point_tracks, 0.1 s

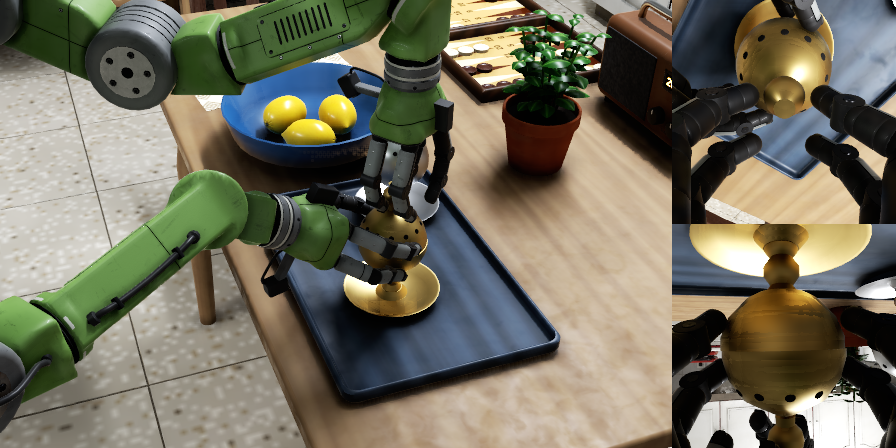R 56 22 1116, 75 15 65, -51 -49 71, 70, tips 19 -43 146, 18 43 147, -18 44 147, -18 -44 147. L 82 -31 1074, 1 81 58, 58 -48 66, 31, tips 18 24 146, 18 -24 147, -18 -23 146, -18 23 146. Camera 754, -1 -82 -58
0: (304.8, 226.7, 1.039)
1: (403.1, 260.8, 1.084)
2: (361.9, 222.7, 1.148)
3: (0.019, -0.043, 0.146)
4: (0.018, 0.043, 0.147)
5: (-0.018, 0.044, 0.147)
6: (-0.018, -0.044, 0.147)
10: (410.0, 103.4, 1.004)
11: (417.7, 185.7, 1.090)
12: (394.2, 206.2, 1.057)
13: (0.018, 0.024, 0.146)
14: (0.018, -0.024, 0.147)
15: (-0.018, -0.023, 0.146)
16: (-0.018, 0.023, 0.146)

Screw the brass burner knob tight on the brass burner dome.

0: (305.0, 226.9, 1.039)
1: (403.2, 261.0, 1.085)
2: (361.9, 223.0, 1.148)
4: (0.018, 0.043, 0.146)
5: (-0.018, 0.019, 0.143)
6: (-0.018, -0.019, 0.144)
10: (412.6, 100.0, 1.011)
11: (409.0, 180.2, 1.102)
12: (407.5, 204.5, 1.060)
14: (0.018, -0.023, 0.146)
